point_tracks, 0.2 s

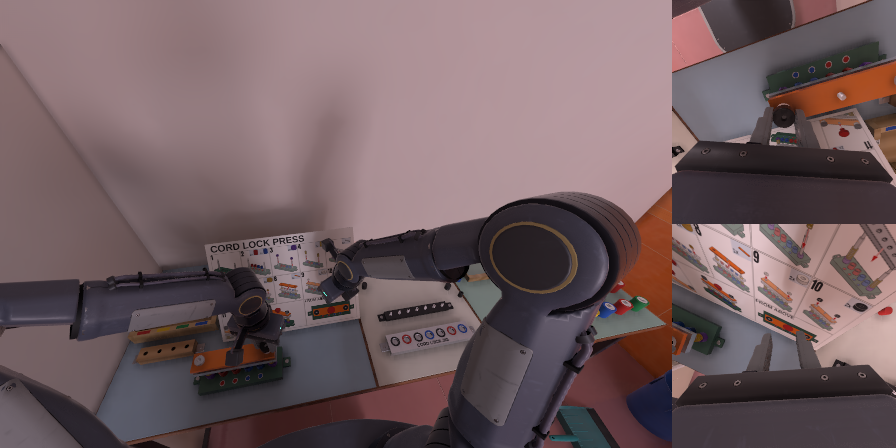R -9 192 669, -24 53 81, 76 -42 50, 32. L -173 297 593, 0 77 64, -98 -13 16, 28. Base. Camera 736, 0 -77 -64
0: (343.5, 277.2, 0.572)
1: (324.5, 297.4, 0.657)
2: (338.8, 287.1, 0.682)
10: (253.9, 318.5, 0.517)
11: (255.4, 341.6, 0.597)
12: (273.7, 345.6, 0.590)
base: (0.000, 0.000, 0.000)

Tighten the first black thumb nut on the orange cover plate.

0: (343.4, 277.3, 0.572)
1: (324.5, 297.5, 0.657)
2: (338.8, 287.1, 0.682)
10: (253.7, 318.3, 0.516)
11: (254.7, 337.2, 0.605)
12: (274.2, 350.2, 0.581)
